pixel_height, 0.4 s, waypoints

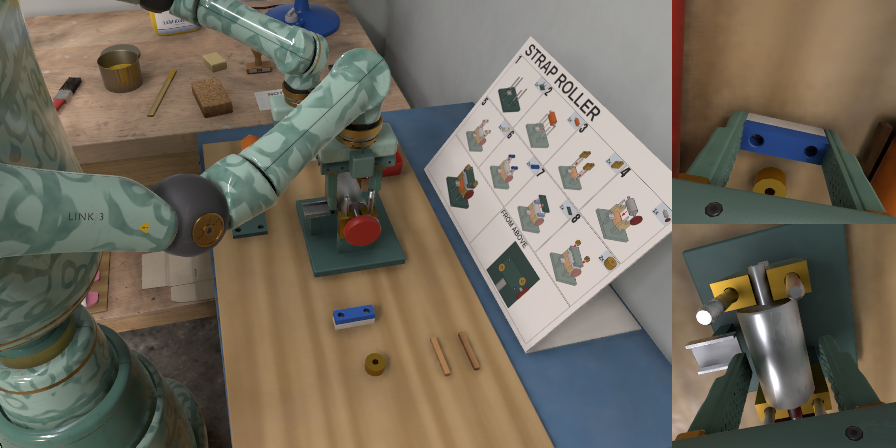R 44 588 655, 0 100 0, 97 0 22, 54. L -42 664 865, 1 100 0, -97 0 -23, 57. Base. Camera 686, 2 70 71, 100 -3 0

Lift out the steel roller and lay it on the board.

R351197098500500500474 L303153021500500500515 B500500500
